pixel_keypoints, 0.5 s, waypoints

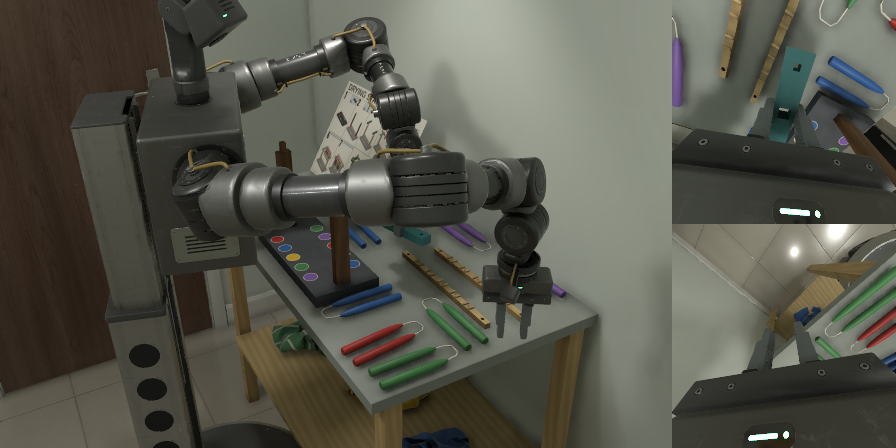R 308 186 1218, 4 87 48, -99 -3 14, 28. L 155 10 1583, 5 88 48, -77 34 -55, 27. Base. Camera 904, -4 -87 -48

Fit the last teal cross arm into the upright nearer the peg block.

R679571500 L552351469552430473554425468 B500500500
